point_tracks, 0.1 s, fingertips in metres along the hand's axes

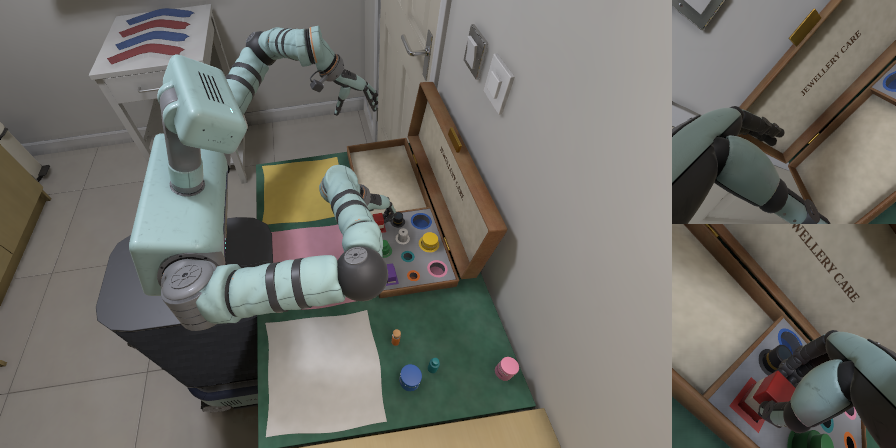R 113 -14 1023, 8 58 81, 98 -18 3, 21, tips 13 23 104, 17 57 105, 4 57 105. L 51 -300 999, 7 60 80, -99 15 -3, 81, tips 13 10 103, 18 -89 104, 3 -90 105. Base. Camera 883, -7 -60 -80
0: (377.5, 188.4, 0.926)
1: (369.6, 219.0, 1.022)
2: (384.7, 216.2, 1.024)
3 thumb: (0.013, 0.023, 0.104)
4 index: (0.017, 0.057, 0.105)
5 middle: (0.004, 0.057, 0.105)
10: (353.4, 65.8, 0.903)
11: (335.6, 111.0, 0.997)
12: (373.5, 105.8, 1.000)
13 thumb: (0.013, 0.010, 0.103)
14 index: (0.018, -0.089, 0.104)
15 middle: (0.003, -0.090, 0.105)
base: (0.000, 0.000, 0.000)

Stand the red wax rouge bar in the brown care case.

0: (377.4, 190.3, 0.930)
1: (372.2, 220.0, 1.027)
2: (381.8, 218.3, 1.027)
3 thumb: (0.014, 0.035, 0.101)
4 index: (0.018, 0.049, 0.103)
5 middle: (0.003, 0.053, 0.104)
10: (353.3, 65.9, 0.903)
11: (335.6, 111.1, 0.997)
12: (373.5, 105.8, 1.000)
